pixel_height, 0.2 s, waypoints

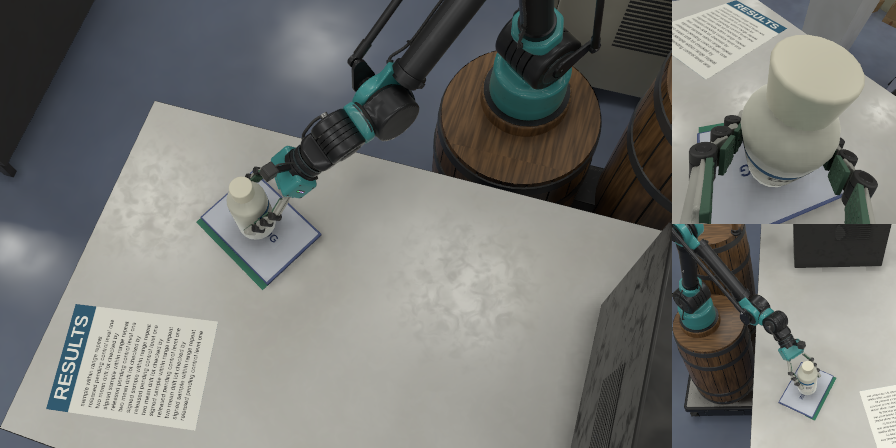R -285 1342 592, -74 62 -25, -32 0 95, 74. Camera 1441, -8 92 38, 100 8 0

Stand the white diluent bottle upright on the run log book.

R247209097500500500491
